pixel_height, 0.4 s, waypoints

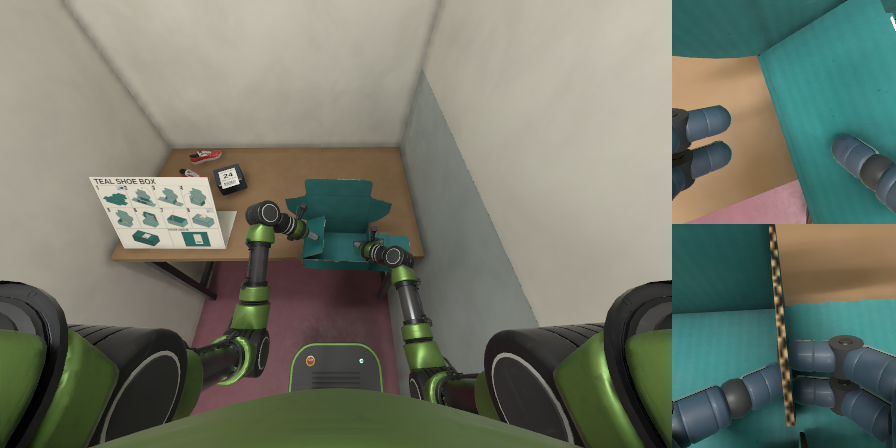R 129 828 452, 0 73 69, 100 0 0, 0, tips 0 -5 126, 12 10 131, -12 10 132. L -119 732 443, 10 88 46, 89 12 -43, 57, tips 0 37 137, 12 -38 139, -12 -38 139. Base. Head 0 57. Camera 857, 0 84 54, 100 0 0

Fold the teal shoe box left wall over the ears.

R366241023501500500500t500506496i500491494m500496499 L307233097480456453507t500507501i500500500m500500500 B500500500
